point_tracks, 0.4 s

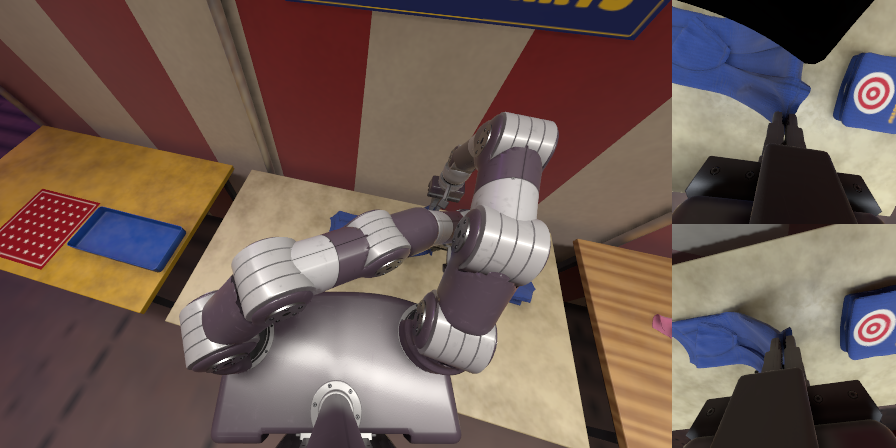R 335 -59 842, 0 49 87, 96 23 -14, 8. L 294 68 767, 5 28 96, 97 23 -12, 7. Base. Head 0 60. Camera 914, 0 -50 -87
0: (447.7, 183.3, 0.737)
1: (429.7, 204.6, 0.844)
2: (438.0, 206.5, 0.840)
10: (444.4, 236.0, 0.652)
11: (434.5, 246.0, 0.766)
12: (425.6, 243.9, 0.769)
base: (0.000, 0.000, 0.000)
head: (0.001, 1.049)

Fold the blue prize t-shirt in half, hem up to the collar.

0: (446.1, 177.8, 0.722)
1: (428.1, 200.4, 0.828)
2: (436.3, 202.1, 0.825)
10: (442.3, 231.0, 0.637)
11: (432.5, 242.0, 0.751)
12: (423.5, 239.8, 0.754)
